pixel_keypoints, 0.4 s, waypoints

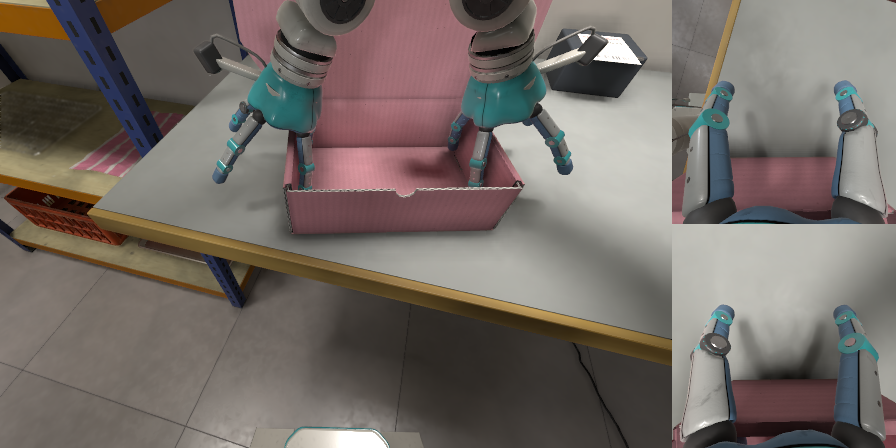R 226 -95 421, 40 57 71, -63 74 -24, 126, tips 0 -73 123, 73 0 123, 0 72 123, -73 0 123. L -91 -87 417, -40 59 71, -67 -71 21, 126, tips 0 73 123, 73 0 123, 0 -73 123, -73 0 123. Base. Head 1 51. Camera 1090, 0 -63 -78

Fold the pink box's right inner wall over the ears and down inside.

R667265478679352500629443484t500500500i501500499m500484505r514500505 L456272475409360502477453479t500500500i500500500m500513504r502500500 B500500500
